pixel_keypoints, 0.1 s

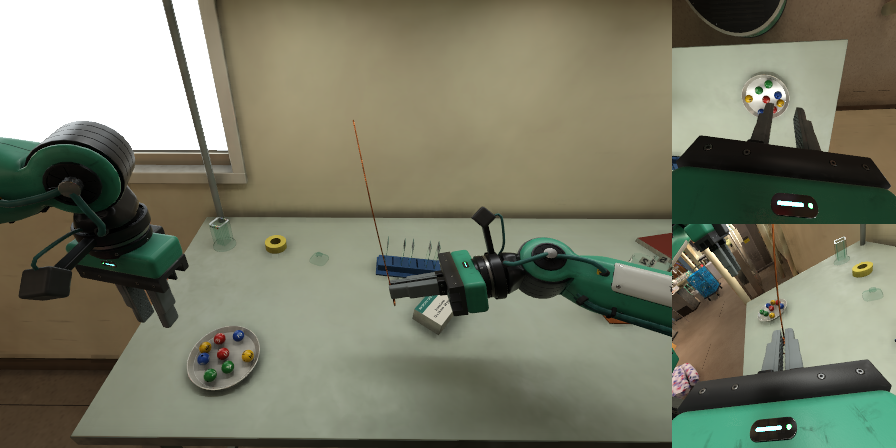R 97 103 503, -95 19 23, 16 -34 93, 4. L -237 118 418, 0 83 56, -97 -13 19, 27. Base. Head 1 35. Camera 500, 0 -82 -57

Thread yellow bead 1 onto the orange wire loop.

R624585515546606491545595482 L315542573333639560362646558 B500500500 E501500
